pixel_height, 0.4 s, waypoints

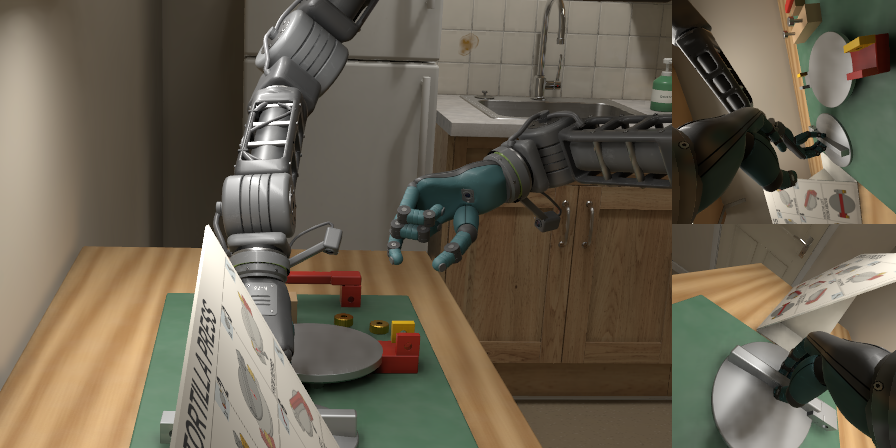R -50 459 969, 0 100 0, 7 0 -100, 13, tips 16 35 124, 21 62 125, 4 63 125, -13 62 121. L 102 310 1056, -35 46 -82, 92 -1 -39, 20, tips 15 -23 124, 15 -71 125, 7 -44 74, -10 -40 66. Base. Camera 496, 1 25 97, 100 -4 0

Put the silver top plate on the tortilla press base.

R272391060500499500487t502524490i500486495m500493497r500496499 L418258185501500500499t500500500i500500500m500500500r500500500 B500501500
